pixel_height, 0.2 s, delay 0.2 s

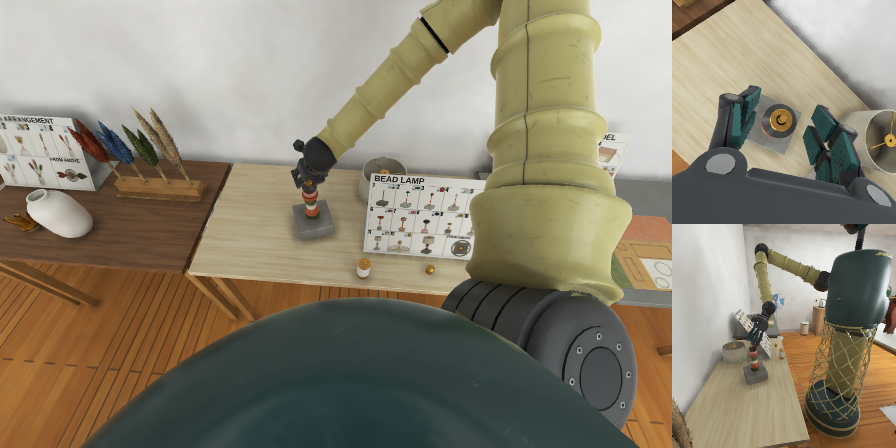R -90 647 643, -23 83 50, 91 0 42, 66. Base. Head -30 55. Camera 917, 0 82 57, 100 0 0

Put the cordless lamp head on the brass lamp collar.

R314183286497501499500 B500500500 E501500
